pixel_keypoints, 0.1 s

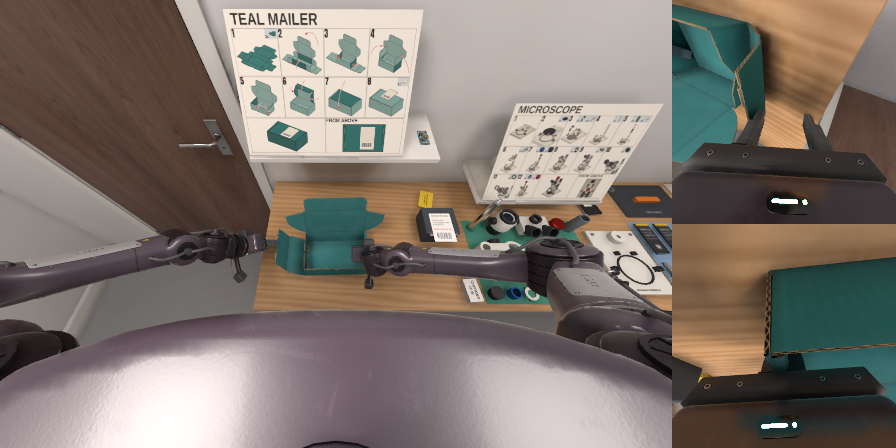R 104 88 816, -1 -6 100, -100 2 -1, 9. L -225 72 753, 41 7 91, -89 25 38, 55. Base. Head 0 60. Camera 773, 0 -50 -87

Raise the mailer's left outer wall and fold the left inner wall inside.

R533546510529535508524535508 L419536502437532503454524499 B500500500 E500500
